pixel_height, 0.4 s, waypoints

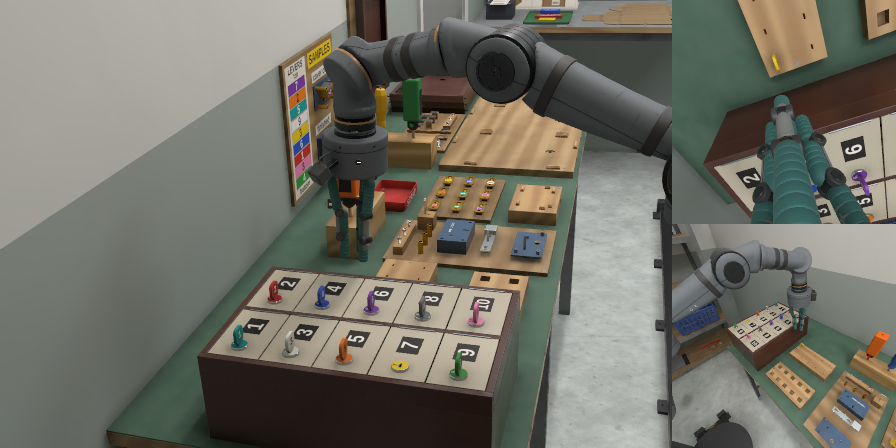R -5 596 1211, -4 100 0, 100 4 7, 22. Base. Camera 755, -3 41 91, 100 6 0

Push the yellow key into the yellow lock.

R367275089499487496500
